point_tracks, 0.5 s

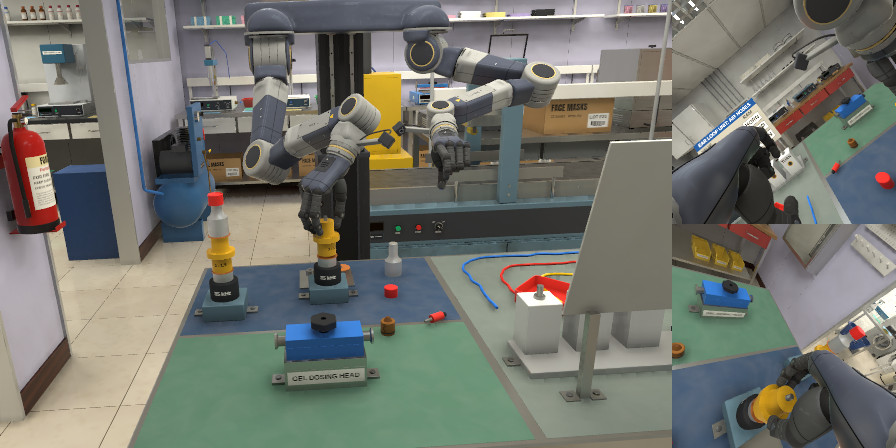R -19 3 1094, 3 95 30, -73 23 -64, 38, tips 14 20 124, 24 73 125, 6 74 125, -10 41 62, -22 40 56. L 229 -82 1154, 0 97 -24, 6 24 97, 34, tips 15 -13 109, 15 -81 110, 6 -43 74, -10 -40 66, -22 -39 59. Base. Camera 488, -3 -95 -30
0: (323.6, 165.5, 1.058)
1: (336.3, 221.1, 1.113)
2: (314.8, 227.7, 1.076)
3: (0.014, 0.020, 0.124)
4: (0.024, 0.073, 0.125)
5: (0.006, 0.074, 0.125)
6: (-0.010, 0.041, 0.062)
7: (-0.022, 0.040, 0.056)
10: (440.6, 131.5, 1.182)
11: (441.6, 188.0, 1.180)
12: (445.0, 180.2, 1.127)
13: (0.015, -0.013, 0.109)
14: (0.015, -0.081, 0.110)
15: (0.006, -0.043, 0.074)
16: (-0.010, -0.040, 0.066)
17: (-0.022, -0.039, 0.059)
base: (0.000, 0.000, 0.000)

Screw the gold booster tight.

0: (323.9, 165.8, 1.058)
1: (329.7, 220.3, 1.121)
2: (321.7, 229.1, 1.068)
4: (0.024, 0.074, 0.125)
6: (-0.010, 0.041, 0.066)
7: (-0.021, 0.039, 0.060)
10: (440.7, 131.5, 1.182)
11: (441.7, 188.1, 1.180)
12: (445.1, 180.2, 1.127)
17: (-0.021, -0.039, 0.059)
